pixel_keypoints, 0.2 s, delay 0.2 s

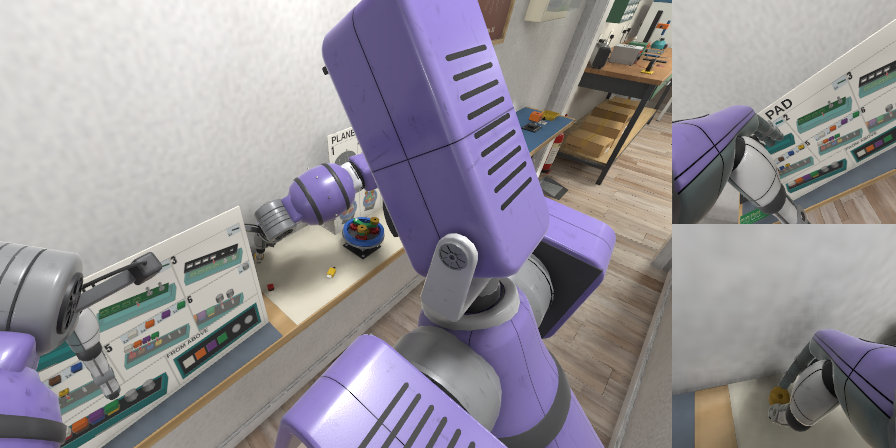R -199 78 909, -27 78 57, -8 -61 79, 10, tips 15 29 124, 16 63 125, 7 43 65, -10 41 57. L -286 151 401, -3 79 61, 76 41 -50, 96, tips 15 12 123, 21 -106 124, 4 -106 125, -13 -107 122. Base. Camera 1544, 3 -80 -61

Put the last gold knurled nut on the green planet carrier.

R437444453428508459429501451t501511497i501489497m500501498r500501499 L202586499 B500500500
